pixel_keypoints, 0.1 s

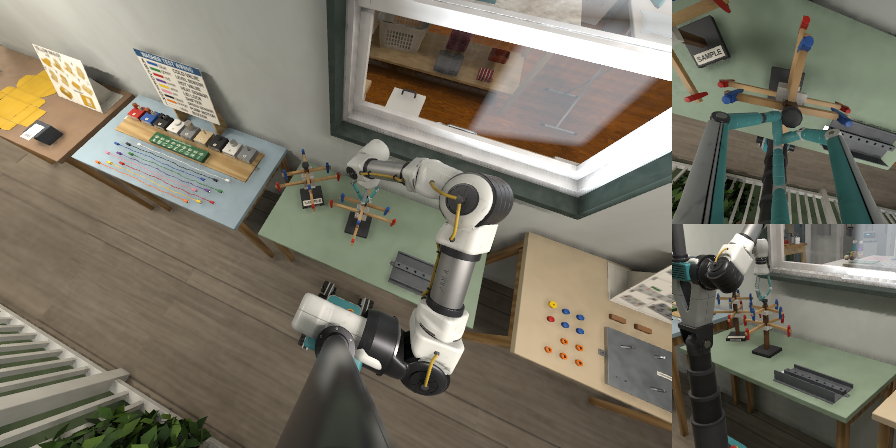R 120 -108 982, 0 38 92, 81 55 -23, 19, tips 0 -10 194, -26 11 182, -6 -9 190. Base. Camera 1180, 0 -38 -92

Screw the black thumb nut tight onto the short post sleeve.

R531439501521456503533467498t500528489i499478497m531491487 B500500500
